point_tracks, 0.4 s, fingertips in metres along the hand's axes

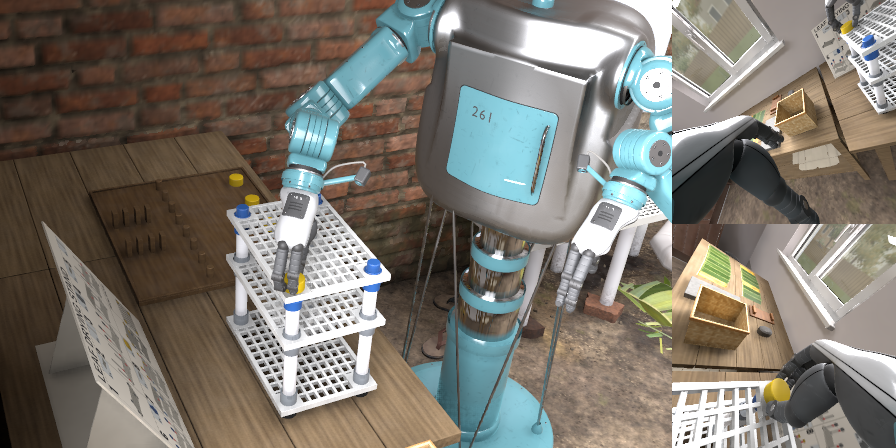R -65 85 1278, -8 87 49, -27 46 -85, 26, tips 15 25 124, 21 68 125, 4 66 125. L 376 92 1280, -7 85 53, 58 -40 71, 96, tips 15 12 123, 21 -106 124, 4 -106 125. Base. Camera 1037, 7 -85 -53
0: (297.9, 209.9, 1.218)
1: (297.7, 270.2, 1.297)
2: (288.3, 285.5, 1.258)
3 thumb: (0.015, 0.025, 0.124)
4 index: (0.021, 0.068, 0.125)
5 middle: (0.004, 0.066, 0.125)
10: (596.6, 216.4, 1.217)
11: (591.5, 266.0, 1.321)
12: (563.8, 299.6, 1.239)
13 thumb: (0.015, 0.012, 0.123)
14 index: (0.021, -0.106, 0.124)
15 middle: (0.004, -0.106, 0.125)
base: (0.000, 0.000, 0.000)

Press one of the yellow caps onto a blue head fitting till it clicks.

0: (298.1, 209.7, 1.220)
1: (297.9, 269.7, 1.300)
2: (288.4, 285.4, 1.260)
3 thumb: (0.014, 0.024, 0.124)
4 index: (0.021, 0.069, 0.125)
5 middle: (0.004, 0.067, 0.125)
10: (596.8, 215.9, 1.217)
11: (591.6, 265.6, 1.322)
12: (563.9, 299.1, 1.239)
